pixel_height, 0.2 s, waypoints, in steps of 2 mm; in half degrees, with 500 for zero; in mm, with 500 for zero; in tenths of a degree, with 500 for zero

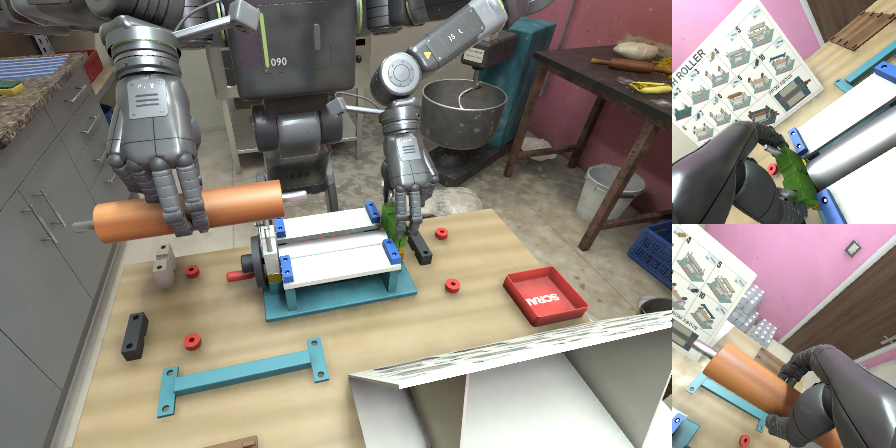R -160 254 331, 0 100 0, 22 0 -98, 38, tips 15 20 124, 23 72 125, 6 72 126, -10 43 55, -22 42 50. L 100 411 511, 0 100 0, -21 0 98, 67, tips 15 -6 125, 24 -88 126, 6 -88 125, -9 -40 59, -21 -40 53. Base. Camera 1429, -1 64 76, 100 1 0

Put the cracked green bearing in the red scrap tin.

R193206588500500500485t502525493i499488497m499486495r500499500l501500501 L396204520500500500485t501479498i499510500m499511499r500499499l500500499 B500500500
